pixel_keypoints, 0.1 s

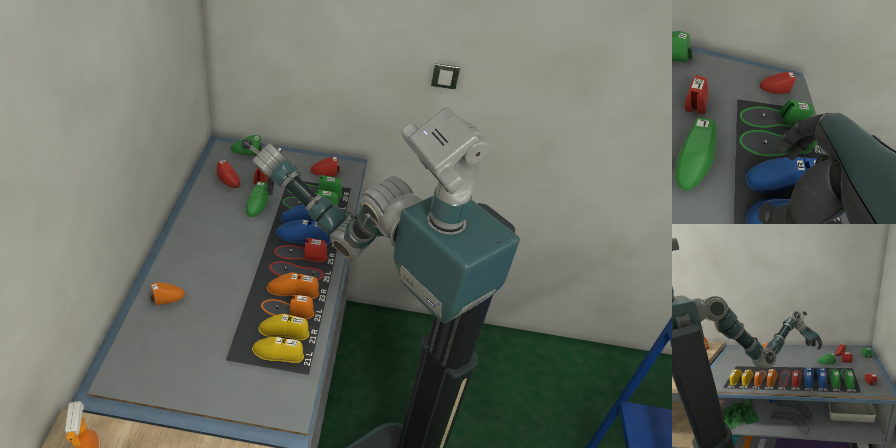R -181 -121 2055, -23 62 75, 60 -52 61, 58, tips 15 10 124, 24 83 125, 6 83 125, -10 40 65, -22 39 59. Base. Camera 1519, 7 -73 -68

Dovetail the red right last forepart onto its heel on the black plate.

R437407493423451497440439492t500500500i500500500m500500500r500501501l500500500 B500500500
